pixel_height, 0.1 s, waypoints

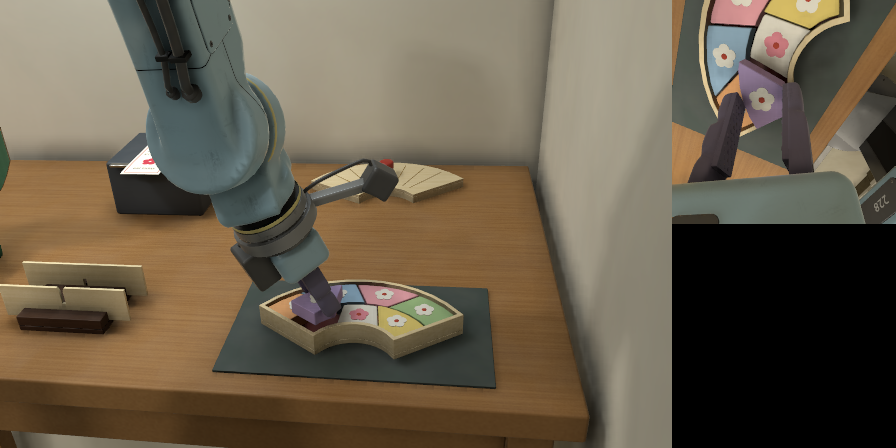R -28 349 508, 35 92 19, 47 0 -88, 31. Camera 403, -2 47 88, 100 5 0

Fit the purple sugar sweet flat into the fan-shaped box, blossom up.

R322305046500499500497
